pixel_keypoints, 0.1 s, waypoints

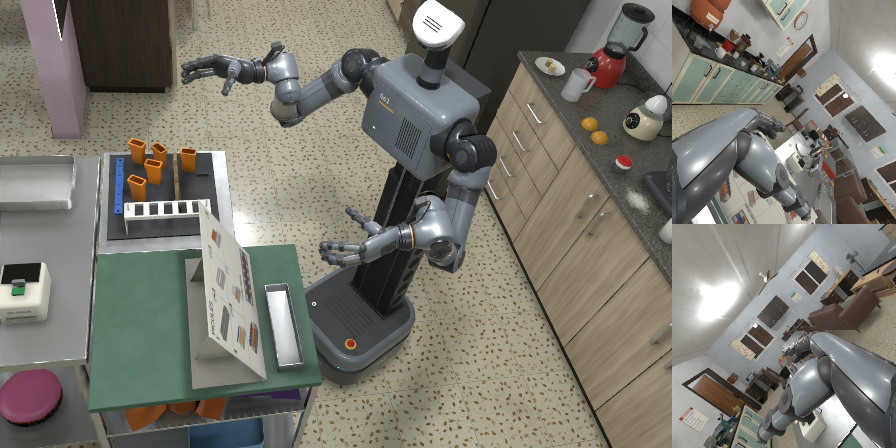R -319 -352 1435, -48 63 -61, -86 -49 18, 96, tips 17 -13 122, 29 106 123, 6 107 125, -18 107 121. L 5 13 1314, -88 -35 32, 47 -71 53, 96, tips 17 13 122, 29 -106 123, 6 -107 125, -18 -107 121. Base. Camera 2351, 17 -64 -75

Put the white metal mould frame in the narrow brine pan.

R399250500390299500352267500 L550535500514480500490534500 B562503564
